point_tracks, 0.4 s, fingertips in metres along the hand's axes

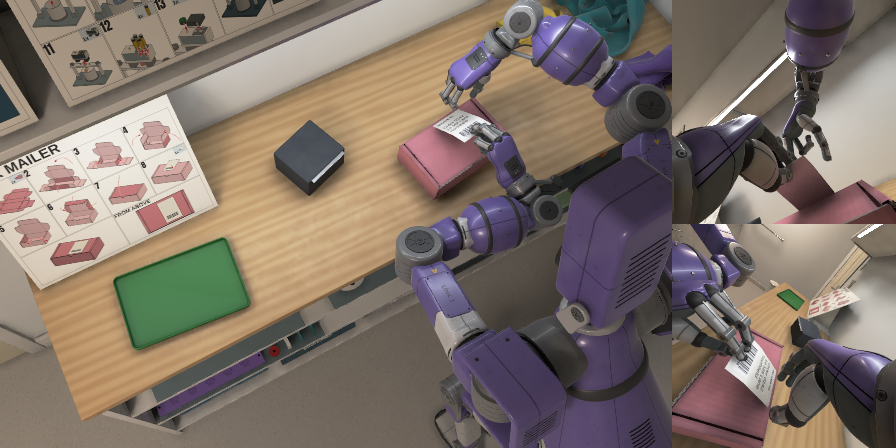R 284 -281 1442, 0 36 93, -90 41 -16, 37, tips 15 21 125, 24 73 126, 6 73 125, -10 40 66. L 308 -201 1409, -56 -56 61, 27 58 77, 0, tips 15 -41 123, 24 -51 125, 6 -52 124, -10 -42 56. Base. Camera 1367, 1 -36 -93
0: (473.5, 64.9, 1.330)
1: (473.6, 91.8, 1.446)
2: (451.5, 101.5, 1.437)
3 thumb: (0.015, 0.021, 0.125)
4 index: (0.024, 0.073, 0.126)
5 middle: (0.006, 0.073, 0.125)
6 ring: (-0.010, 0.040, 0.066)
10: (517.2, 157.9, 1.335)
11: (477.3, 133.6, 1.417)
12: (476.4, 127.3, 1.401)
13 thumb: (0.015, -0.041, 0.123)
14 index: (0.024, -0.051, 0.125)
15 middle: (0.006, -0.052, 0.124)
16 ring: (-0.010, -0.042, 0.056)
base: (0.000, 0.000, 0.000)

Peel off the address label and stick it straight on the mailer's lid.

0: (465.4, 80.7, 1.341)
1: (466.1, 106.2, 1.457)
2: (444.0, 116.0, 1.448)
5 middle: (0.006, 0.073, 0.126)
10: (517.8, 165.6, 1.349)
11: (478.2, 141.2, 1.431)
12: (477.3, 135.0, 1.415)
13 thumb: (0.016, -0.050, 0.120)
14 index: (0.022, -0.045, 0.123)
15 middle: (0.005, -0.048, 0.123)
16 ring: (-0.010, -0.043, 0.056)
